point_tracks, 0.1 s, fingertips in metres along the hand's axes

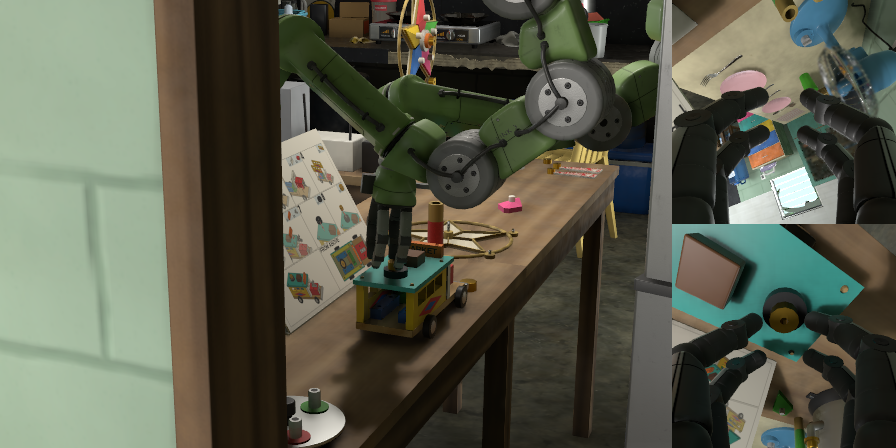R 80 52 1793, -11 96 26, 12 28 -95, 34, tips 18 -25 146, 18 25 146, -18 25 146, -18 -24 146. L -223 -103 1675, -65 61 46, -68 -19 -70, 25, tips 18 20 147, 18 -21 147, -18 -20 146, -18 20 147. Base. Camera 677, -1 -96 -27
0: (393.2, 183.8, 1.761)
1: (381.5, 250.1, 1.818)
2: (386.8, 260.1, 1.767)
3 thumb: (0.018, -0.025, 0.146)
4 index: (0.018, 0.025, 0.146)
5 middle: (-0.018, 0.025, 0.146)
6 ring: (-0.018, -0.024, 0.146)
10: (236.0, 103.2, 1.619)
11: (176.8, 151.6, 1.659)
12: (199.8, 158.5, 1.690)
13 thumb: (0.018, 0.020, 0.147)
14 index: (0.018, -0.021, 0.147)
15 middle: (-0.018, -0.020, 0.146)
16 ring: (-0.018, 0.020, 0.147)
base: (0.000, 0.000, 0.000)

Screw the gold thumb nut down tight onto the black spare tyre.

0: (393.3, 184.7, 1.761)
1: (380.6, 251.1, 1.817)
2: (387.7, 261.1, 1.767)
10: (236.0, 103.3, 1.619)
11: (176.7, 151.6, 1.659)
12: (199.8, 158.6, 1.690)
13 thumb: (0.018, 0.021, 0.146)
